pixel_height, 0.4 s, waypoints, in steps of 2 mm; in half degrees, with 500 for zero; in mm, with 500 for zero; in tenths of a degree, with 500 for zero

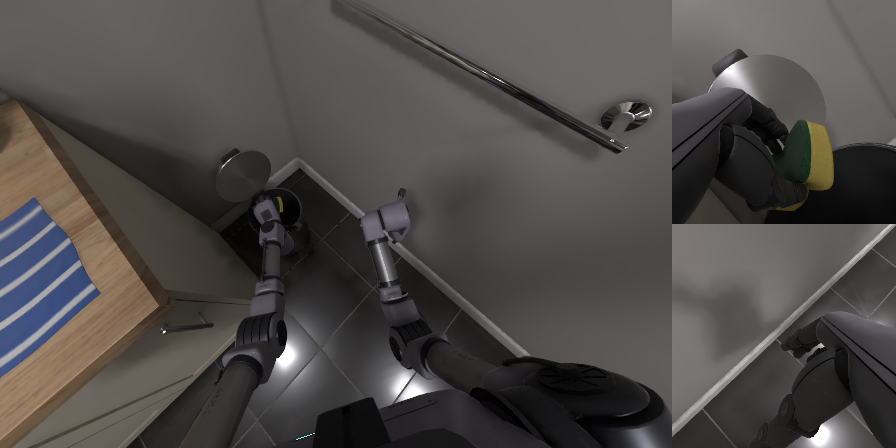R 192 767 308, -31 83 46, 81 49 -34, 96, tips 15 -12 123, 26 104 125, 5 106 125, -16 106 122, -40 102 103. L -268 832 399, -25 82 51, 44 57 -70, 40, tips 15 -18 125, 23 -73 126, 5 -73 126, -12 -64 122, -32 -65 109. Base. Camera 1272, 0 93 36, 100 0 0

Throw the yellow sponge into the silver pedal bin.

R387220253t500500500i500502500m500500500r500500500 L270206220500500500507t500507500i501491500m500490501r498484502l498486501 B500500500
